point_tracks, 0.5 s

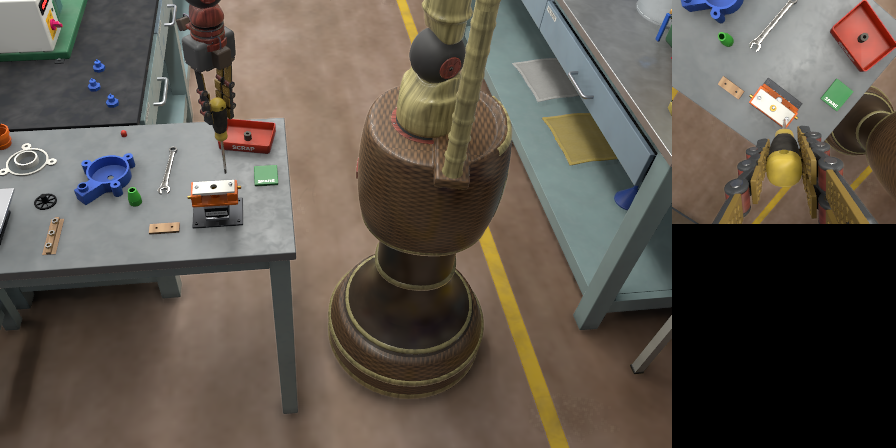R -249 -237 1318, -5 67 74, 70 -51 51, 31. Base. Camera 1974, 2 -67 -74
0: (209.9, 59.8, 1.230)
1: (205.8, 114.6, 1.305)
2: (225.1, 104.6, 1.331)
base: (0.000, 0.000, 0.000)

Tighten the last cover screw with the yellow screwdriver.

0: (213.4, 62.6, 1.232)
1: (218.8, 115.4, 1.312)
2: (219.0, 109.5, 1.326)
